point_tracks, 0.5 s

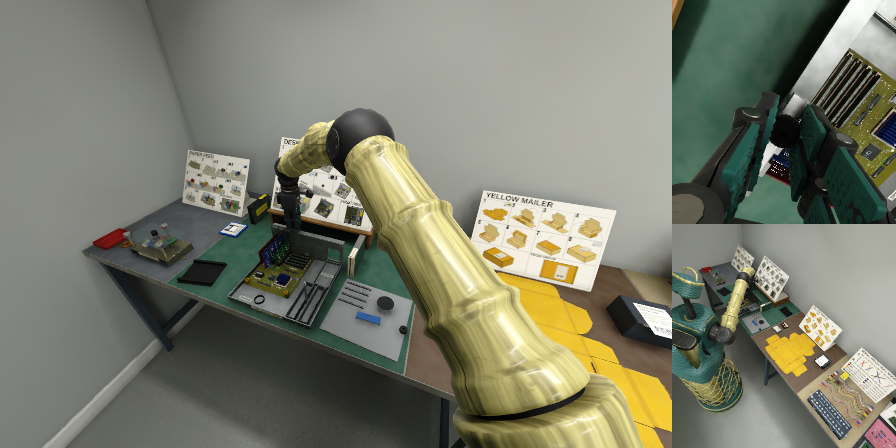R -169 -3 987, 0 82 57, -11 57 -82, 21. Base. Head -10 35. Camera 726, 0 -82 -57
0: (289.6, 195.6, 0.919)
1: (293.9, 219.4, 1.004)
2: (291.4, 225.2, 0.971)
base: (0.000, 0.000, 0.000)
head: (-0.174, 0.612)

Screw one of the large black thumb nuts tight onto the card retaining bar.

0: (289.5, 196.2, 0.920)
1: (294.0, 219.1, 1.009)
2: (290.9, 226.6, 0.967)
head: (-0.172, 0.611)
